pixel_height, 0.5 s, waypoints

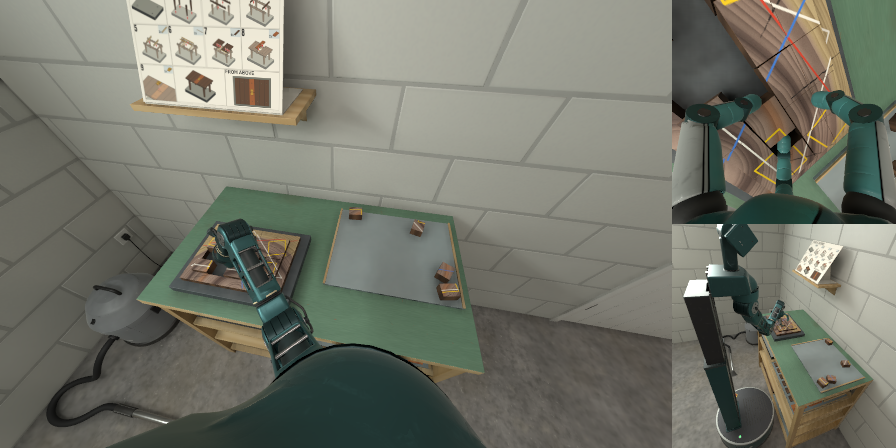R -295 655 425, 9 89 44, 93 -23 28, 66, tips 0 -39 152, 39 22 153, -34 20 152. Base. Camera 733, 0 76 66, 100 0 0

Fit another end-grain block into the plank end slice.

R250254077500500500520t500490500i500500500m485509500 B500500500
